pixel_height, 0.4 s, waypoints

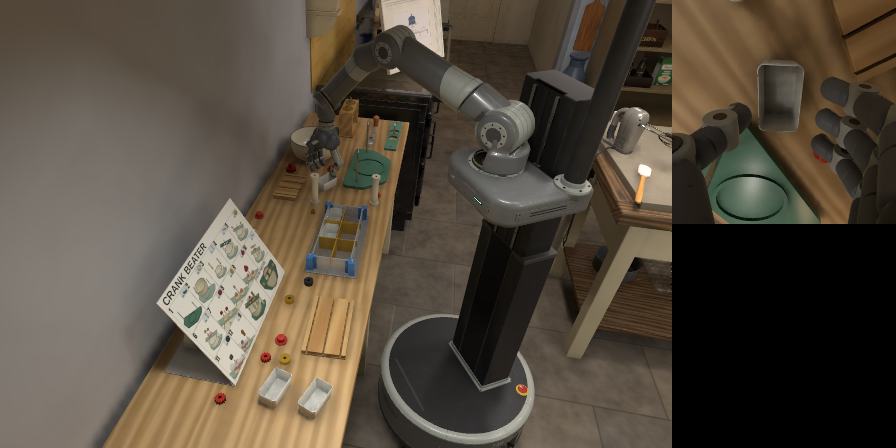R -31 948 1599, -2 100 2, -73 -2 68, 59, tips 0 -42 176, 30 40 178, 0 40 178, -30 40 178. Base. Camera 1036, 1 61 79, 100 -1 0

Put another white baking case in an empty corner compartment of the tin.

R325176048500501501501t500500500i500500500m500501500r500500500 B500500500
